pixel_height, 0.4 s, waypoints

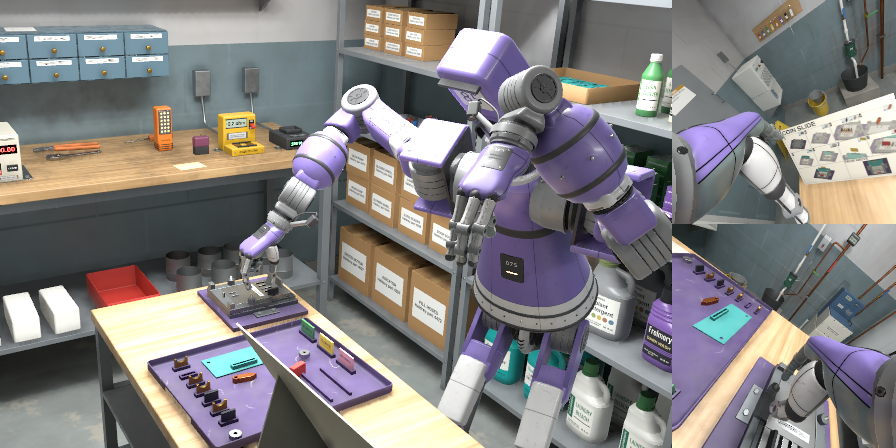R -151 745 1587, 0 100 1, -86 1 -51, 21, tips 15 22 125, 15 72 126, 6 43 74, -10 40 66. L 207 380 969, 0 100 0, 57 0 82, 96, tips 15 12 123, 21 -106 124, 4 -106 125, -13 -107 122. Base. Camera 834, 1 35 94, 100 -4 0

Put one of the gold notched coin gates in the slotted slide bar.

R215312079499496500503t500498500i500502500m500500500r500500500 L472240454 B500500500
